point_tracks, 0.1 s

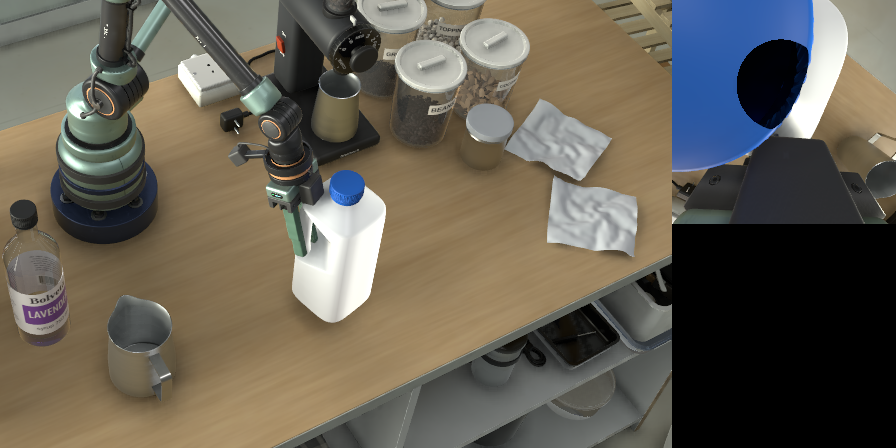R -46 26 1678, 13 72 68, -49 64 -59, 21. Camera 1480, 10 -63 -77
0: (292.1, 180.4, 1.596)
1: (311.4, 231.4, 1.690)
2: (297.4, 249.3, 1.666)

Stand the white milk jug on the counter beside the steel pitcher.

0: (259.2, 181.8, 1.585)
1: (275.8, 238.9, 1.672)
2: (267.4, 247.2, 1.660)
